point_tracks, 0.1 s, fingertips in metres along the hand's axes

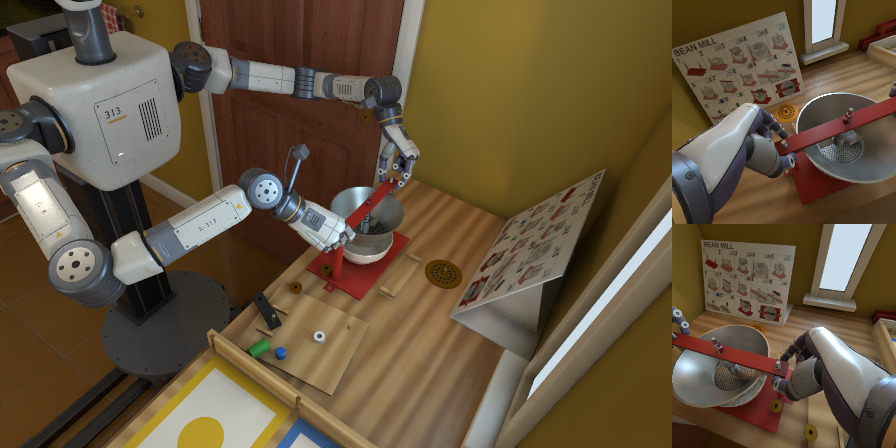R 7 20 960, 28 28 92, 82 43 -38, 14, tips 15 27 124, 15 68 125, 7 44 63, -10 43 56, -22 42 51. L 137 -106 1102, -29 88 37, -83 -43 37, 15, tips 15 -26 124, 15 -67 125, 6 -45 63, -10 -43 56, -22 -42 51. Base. Camera 1686, 8 -72 -69
0: (321.5, 215.9, 0.850)
1: (331.9, 228.7, 0.967)
2: (344.8, 235.6, 0.954)
3 thumb: (0.015, 0.027, 0.124)
4 index: (0.015, 0.068, 0.125)
5 middle: (0.007, 0.044, 0.063)
6 ring: (-0.010, 0.043, 0.056)
7 little: (-0.022, 0.042, 0.051)
10: (406.8, 134.4, 1.057)
11: (383.9, 177.7, 1.108)
12: (396.0, 183.1, 1.096)
13 thumb: (0.015, -0.026, 0.124)
14 index: (0.015, -0.067, 0.125)
15 middle: (0.006, -0.045, 0.063)
16 ring: (-0.010, -0.043, 0.056)
17 little: (-0.022, -0.042, 0.051)
base: (0.000, 0.000, 0.000)

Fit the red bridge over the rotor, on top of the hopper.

0: (321.5, 215.7, 0.850)
1: (331.6, 228.3, 0.967)
2: (345.3, 235.6, 0.953)
3 thumb: (0.015, 0.025, 0.124)
4 index: (0.015, 0.069, 0.125)
5 middle: (0.007, 0.044, 0.064)
6 ring: (-0.010, 0.042, 0.057)
7 little: (-0.022, 0.041, 0.052)
10: (406.8, 134.4, 1.057)
11: (383.5, 177.5, 1.109)
12: (396.4, 183.3, 1.095)
13 thumb: (0.015, -0.025, 0.124)
14 index: (0.015, -0.068, 0.125)
15 middle: (0.006, -0.044, 0.064)
16 ring: (-0.011, -0.042, 0.056)
17 little: (-0.021, -0.041, 0.052)
